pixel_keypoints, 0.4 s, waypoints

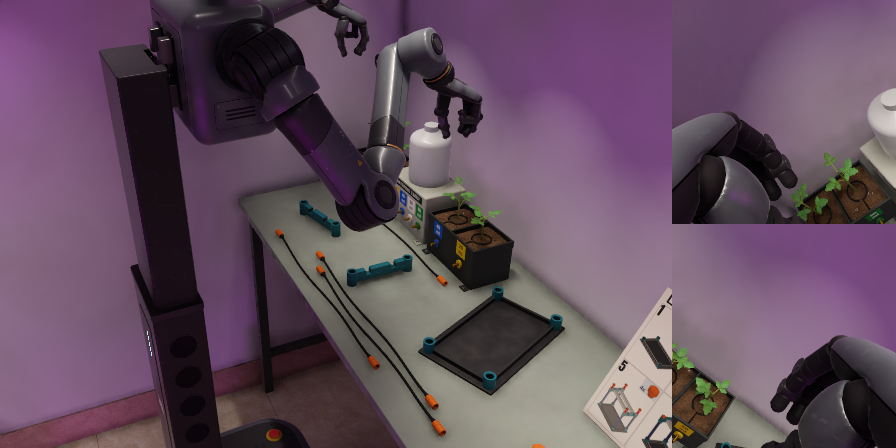R 259 -204 1530, 1 87 49, 91 -21 35, 26, tips 17 26 124, 25 68 124, 6 68 125, -13 40 67. L 42 -474 1923, 0 86 51, -92 21 -34, 25, tips 17 -26 124, 25 -68 124, 6 -68 125, -13 -41 67. Base. Camera 1060, -1 -86 -51

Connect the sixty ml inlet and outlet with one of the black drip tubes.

R617265524605345524620341523t500500500i500501500m500500500r500500499 L514174500505242499523239501t500501500i500500500m500500500r500500500 B500500500
